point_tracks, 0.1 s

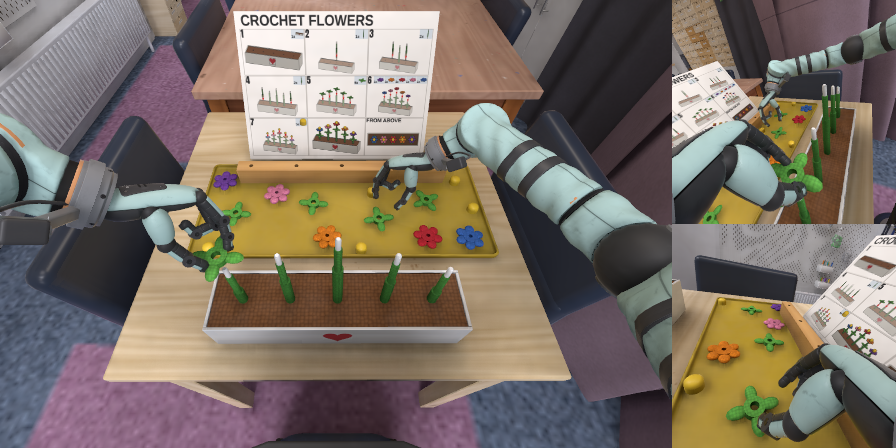R 103 -50 618, -31 84 44, -81 -47 34, 22, tips 13 15 104, 13 63 105, 5 36 62. L -145 34 362, 39 78 48, -66 60 -44, 12, tips 13 -23 104, 13 -57 105, 6 -36 56. Base. Head 0 40. Camera 1252, 0 -58 -81
0: (410.9, 140.7, 0.565)
1: (395.3, 202.8, 0.611)
2: (377.1, 193.5, 0.625)
3: (0.013, 0.015, 0.104)
4: (0.013, 0.063, 0.105)
5: (0.005, 0.036, 0.062)
10: (141.1, 162.5, 0.303)
11: (200.6, 260.9, 0.355)
12: (223.1, 243.6, 0.368)
13: (0.013, -0.023, 0.104)
14: (0.013, -0.057, 0.105)
15: (0.006, -0.036, 0.056)
base: (0.000, 0.000, 0.000)
head: (-0.001, 0.698)

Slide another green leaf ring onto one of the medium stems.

0: (407.7, 147.5, 0.570)
1: (392.5, 208.5, 0.616)
2: (374.5, 199.2, 0.630)
3: (0.012, 0.015, 0.104)
4: (0.013, 0.064, 0.105)
10: (141.8, 171.6, 0.308)
11: (207.3, 262.1, 0.364)
12: (220.9, 250.8, 0.373)
13: (0.013, -0.028, 0.103)
14: (0.013, -0.053, 0.104)
